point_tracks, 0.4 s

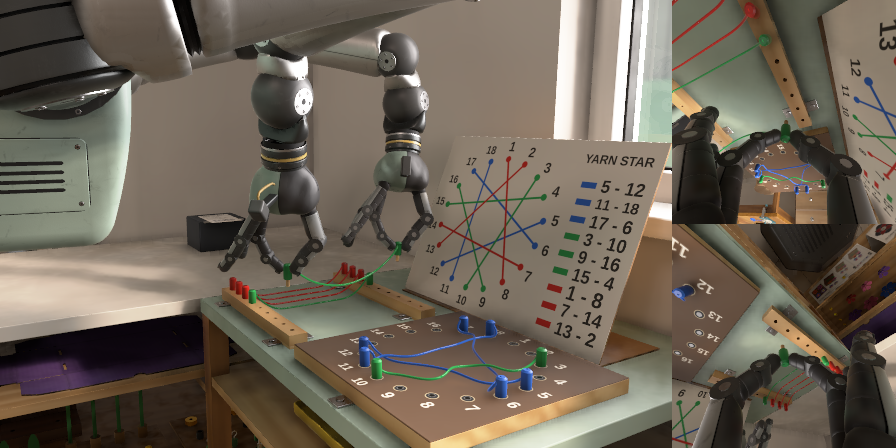R -67 55 852, -1 90 43, -97 -11 21, 7, tips 0 -12 144, 23 85 143, 0 12 146, -23 78 145. L 101 28 1006, -7 99 -10, 100 7 4, 7, tips 0 15 144, 23 -79 145, 0 -10 146, -23 -85 142. Base. Camera 313, 0 -99 -17
0: (284.0, 181.9, 0.801)
1: (295.9, 263.3, 0.849)
2: (277.4, 261.0, 0.855)
3: (0.000, -0.012, 0.144)
4: (0.023, 0.085, 0.143)
5: (0.000, 0.012, 0.146)
6: (-0.023, 0.078, 0.145)
10: (400.7, 168.3, 1.018)
11: (404.8, 240.7, 1.006)
12: (388.4, 239.5, 1.005)
13: (0.000, 0.015, 0.144)
14: (0.023, -0.079, 0.145)
15: (0.000, -0.010, 0.146)
16: (-0.023, -0.085, 0.142)
base: (0.000, 0.000, 0.000)

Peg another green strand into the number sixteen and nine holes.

0: (324.4, 189.6, 0.713)
1: (331.6, 279.7, 0.763)
2: (316.0, 277.8, 0.766)
3: (0.000, -0.003, 0.141)
4: (0.023, 0.089, 0.139)
5: (0.000, -0.002, 0.140)
10: (412.9, 171.0, 0.962)
11: (418.8, 247.4, 0.951)
12: (406.7, 247.0, 0.946)
13: (0.000, 0.006, 0.141)
15: (0.000, 0.005, 0.139)
16: (-0.023, -0.088, 0.140)
